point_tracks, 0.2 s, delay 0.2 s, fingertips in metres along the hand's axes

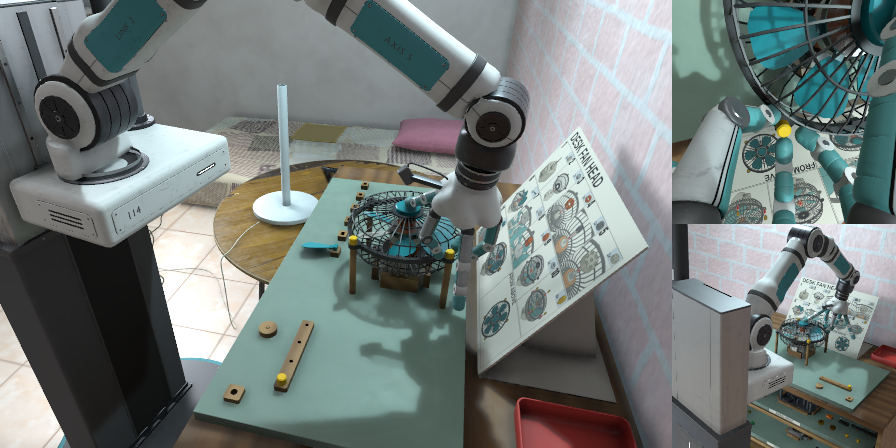R 186 43 752, -6 72 69, 98 -10 19, 22, tips 0 -19 147, 111 -36 131, 11 15 146, -11 15 146, -111 -36 131. Base. Camera 567, 0 -85 -52
0: (469.3, 192.6, 0.669)
1: (437.9, 250.8, 0.748)
2: (462.0, 248.0, 0.755)
3 thumb: (0.000, -0.019, 0.147)
4 index: (0.111, -0.036, 0.131)
5 middle: (0.011, 0.015, 0.146)
6 ring: (-0.011, 0.015, 0.146)
7 little: (-0.111, -0.036, 0.131)
base: (0.000, 0.000, 0.000)

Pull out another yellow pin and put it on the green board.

0: (469.3, 192.6, 0.669)
1: (441.1, 250.5, 0.749)
2: (458.8, 248.4, 0.755)
3 thumb: (0.000, -0.014, 0.147)
4 index: (0.113, -0.037, 0.129)
5 middle: (0.008, 0.011, 0.146)
6 ring: (-0.007, 0.010, 0.146)
7 little: (-0.113, -0.037, 0.129)
